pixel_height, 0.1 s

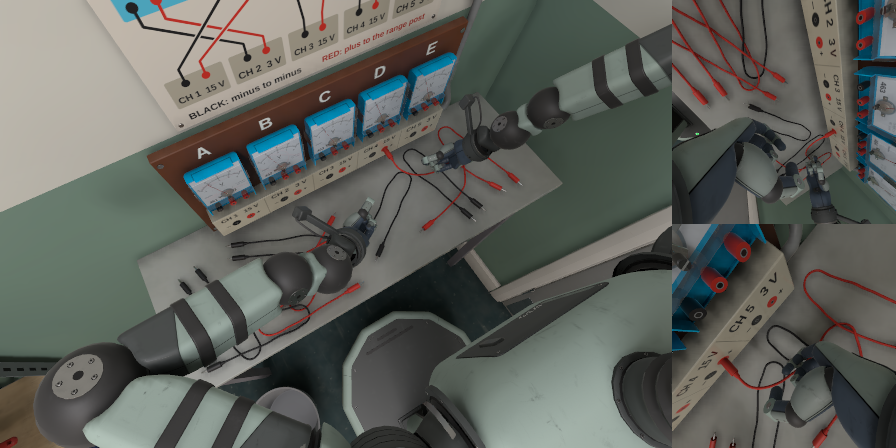R 191 691 428, -90 41 -17, 31 86 41, 11, tips 14 23 90, 15 56 91, 5 37 62, -9 34 56. L 61 595 281, 53 6 84, 7 -100 2, 11, tips 14 -23 90, 15 -56 91, 5 -36 63, -9 -34 55. Base. Camera 762, -1 93 38, 100 1 0

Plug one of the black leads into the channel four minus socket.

R425164072506473494501t500500500i500500500m500500500r500500500 L370203167500500500501t500500500i500500500m500500500r500500500 B500500500
